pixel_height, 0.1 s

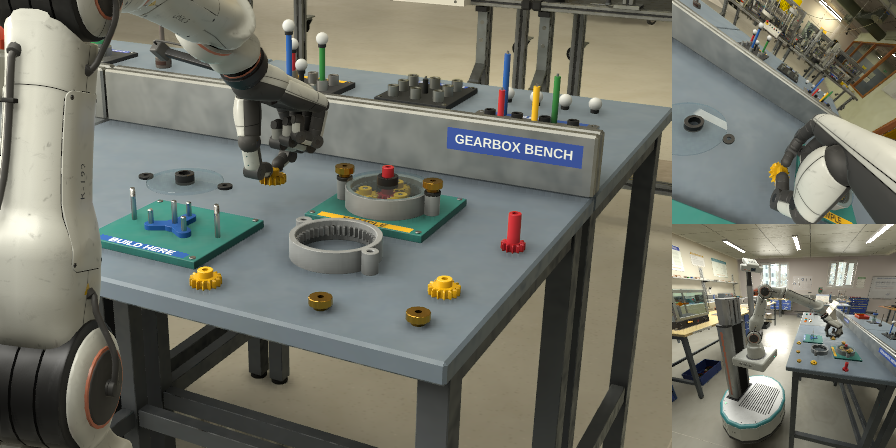R -88 484 1435, 3 100 5, 56 -6 82, 2, tips 25 49 154, 27 82 156, 9 64 89, -14 61 80, -31 59 72. Base. Camera 536, 0 36 93, 100 0 0

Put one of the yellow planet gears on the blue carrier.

R252162078500502501498t502516492i502484491m500500500r500500500l501499500 B500500500
